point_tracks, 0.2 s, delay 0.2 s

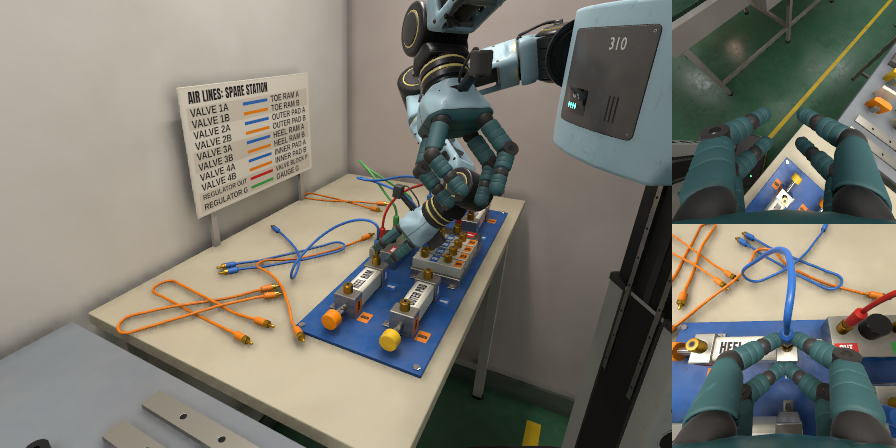R 104 57 865, -59 53 61, 51 -34 79, 6, tips 18 -8 130, 19 14 130, -19 5 130, -19 -4 129. L 154 -38 473, 12 96 -27, -98 8 -15, 26, tips 19 21 131, 19 -21 131, -19 -21 131, -19 21 131. Base. Camera 495, -2 -92 -40
0: (426.0, 219.3, 0.792)
1: (382.0, 252.4, 0.855)
2: (387.2, 247.5, 0.875)
3: (0.018, -0.008, 0.130)
4: (0.019, 0.014, 0.130)
5: (-0.019, 0.005, 0.130)
6: (-0.019, -0.004, 0.129)
10: (448.7, 98.3, 0.505)
11: (450.6, 191.2, 0.469)
12: (487.9, 188.3, 0.476)
13: (0.019, 0.021, 0.131)
14: (0.019, -0.021, 0.131)
15: (-0.019, -0.021, 0.131)
16: (-0.019, 0.021, 0.131)
base: (0.000, 0.000, 0.000)

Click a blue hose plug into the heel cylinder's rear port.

0: (425.1, 220.6, 0.794)
1: (382.0, 253.2, 0.859)
2: (386.0, 249.4, 0.875)
3: (0.018, 0.022, 0.110)
4: (0.020, -0.030, 0.093)
5: (-0.019, -0.035, 0.092)
6: (-0.019, 0.035, 0.093)
10: (448.0, 98.5, 0.505)
11: (449.8, 191.4, 0.469)
12: (487.2, 188.5, 0.476)
14: (0.019, -0.022, 0.131)
16: (-0.019, 0.021, 0.132)
